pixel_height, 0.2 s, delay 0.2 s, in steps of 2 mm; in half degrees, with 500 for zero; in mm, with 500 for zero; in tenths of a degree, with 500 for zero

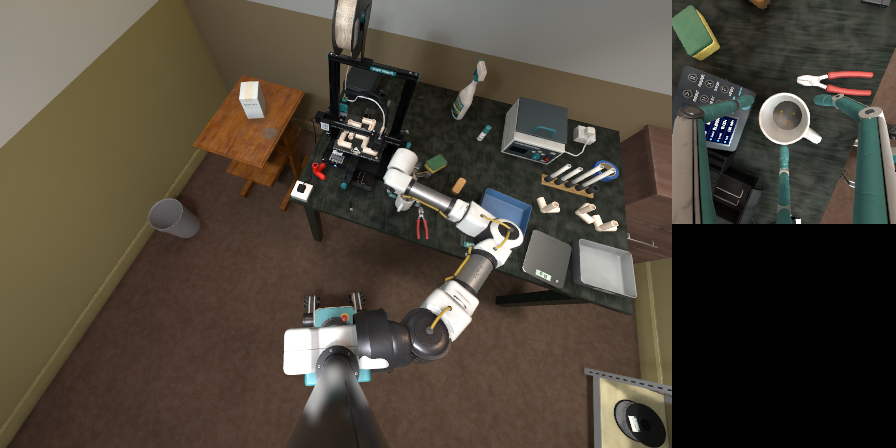R 319 940 502, 33 94 9, -46 24 -86, 103, tips 0 -58 199, 50 29 200, -50 29 199. Base. Camera 1786, 0 93 36, 100 0 0

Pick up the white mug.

R405197408500500500501t500500500i500500500m500500500 B500500500
